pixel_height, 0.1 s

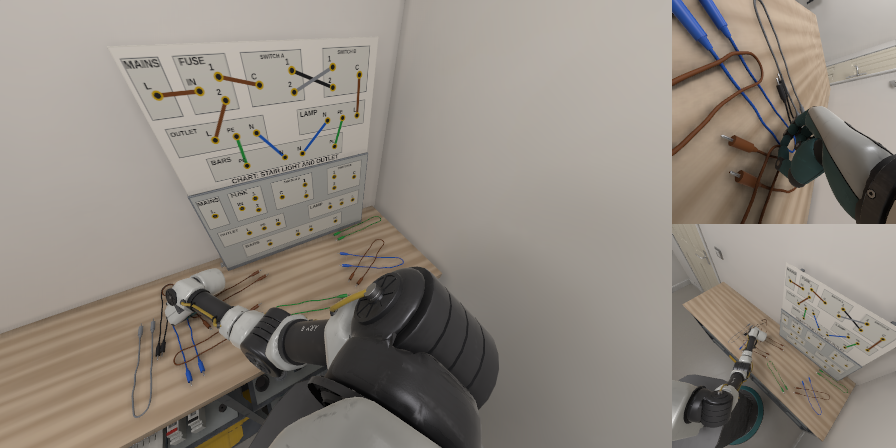R -491 735 346, -29 89 36, -77 0 -64, 0, tips 18 39 107, 20 52 108, 6 45 64, -9 41 58, -21 41 52. Base. Head -60 43. Camera 750, 0 68 73, 100 0 0

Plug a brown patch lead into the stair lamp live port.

R179320007500500500500t500506497i501495497m500500500r499501499l501499501 B500500500
